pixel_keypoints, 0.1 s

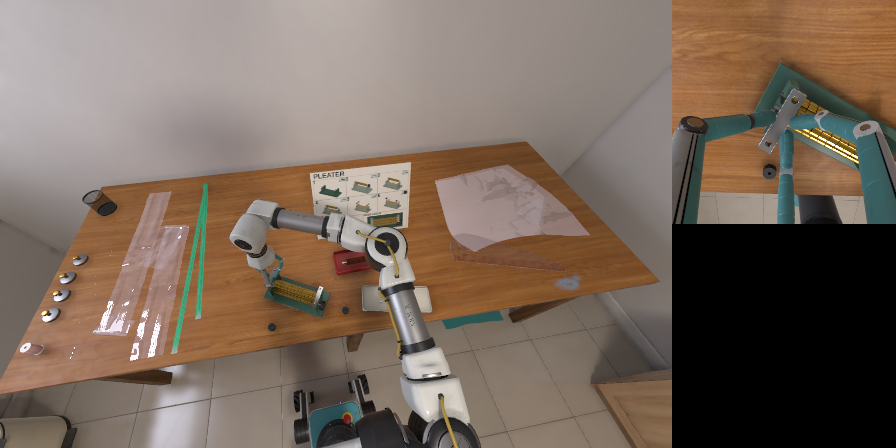R -231 191 900, 0 57 82, 94 27 -18, 14, tips 0 -16 200, 8 8 198, -9 8 198. Camera 1763, 0 -58 -82

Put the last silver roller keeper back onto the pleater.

R428558501433578499438581502t500510498i496495498m504495498
